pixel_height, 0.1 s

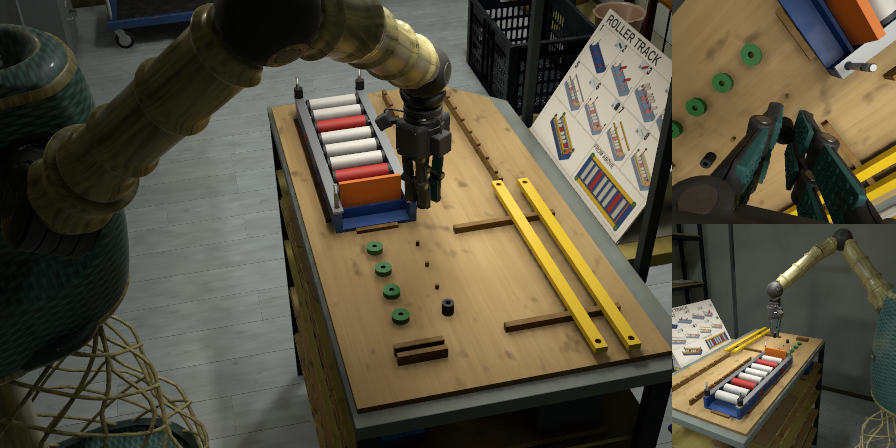R 107 852 1231, 1 100 -1, 71 0 71, 14. Base. Camera 989, -3 60 80, 100 5 0

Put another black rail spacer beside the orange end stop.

R416167155501508500486 B500500500
